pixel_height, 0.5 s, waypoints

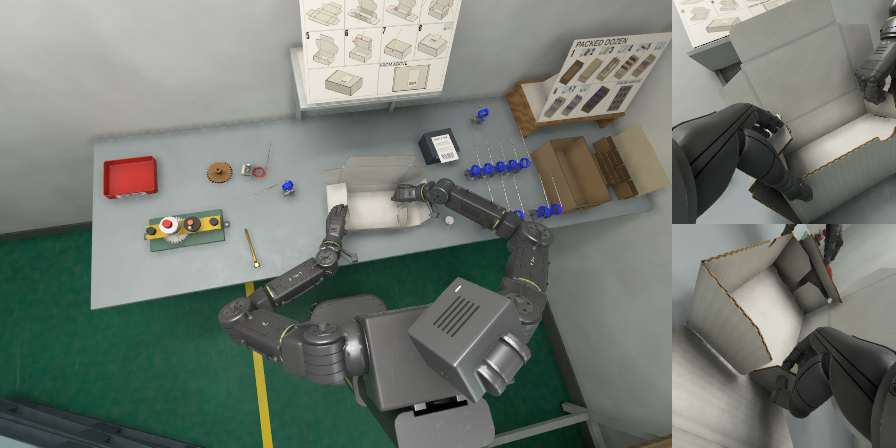R 343 1093 438, 0 96 26, -100 0 2, 0, tips 14 29 89, 16 41 90, 6 39 51, -8 36 47, -18 35 43. L 130 1044 330, 34 81 48, 5 49 -87, 81, tips 12 4 105, 17 -89 104, 4 -89 105, -10 -89 102, -23 -86 87. Base. Camera 1133, 9 95 29, 100 -9 0

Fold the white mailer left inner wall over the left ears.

R397200028499500500501t503519489i504485489m500500502r500500500l500500500 L344219089499500500475t501485502i500512503m500510500r500509500l500504502 B500500500
